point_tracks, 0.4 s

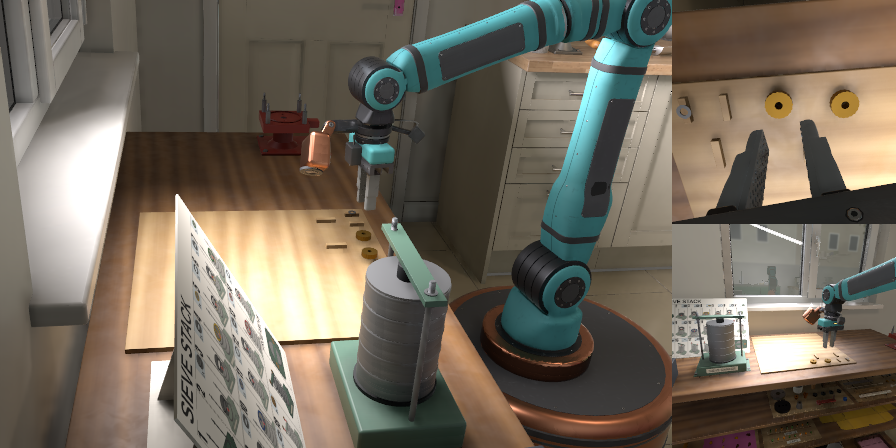R 58 -46 1354, -6 90 43, 34 43 -84, 27. Camera 647, 7 -89 -44
0: (370.7, 138.7, 1.302)
1: (360.8, 193.8, 1.373)
2: (370.1, 203.6, 1.334)

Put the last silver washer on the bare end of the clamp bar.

0: (357.3, 143.2, 1.408)
1: (350.0, 193.8, 1.481)
2: (355.3, 203.2, 1.440)
